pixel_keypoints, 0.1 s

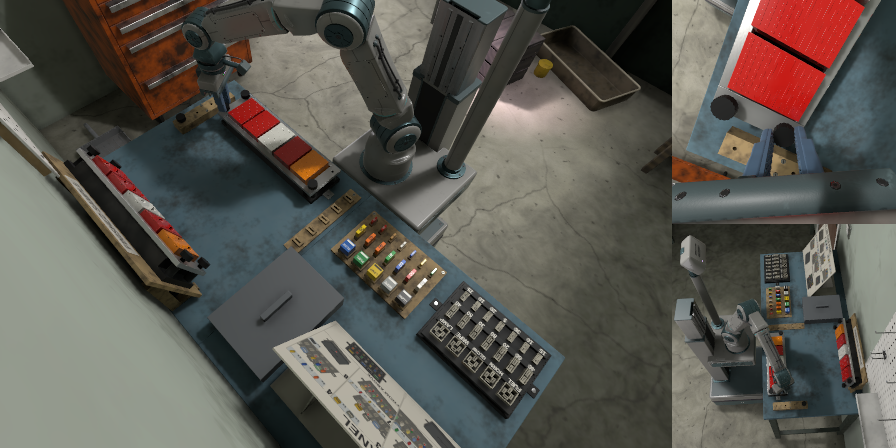R -309 -334 1063, -4 47 88, -22 86 -47, 23. Base. Camera 873, 5 -47 -88

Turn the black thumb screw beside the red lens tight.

R378265500392315496383323504 B500500500
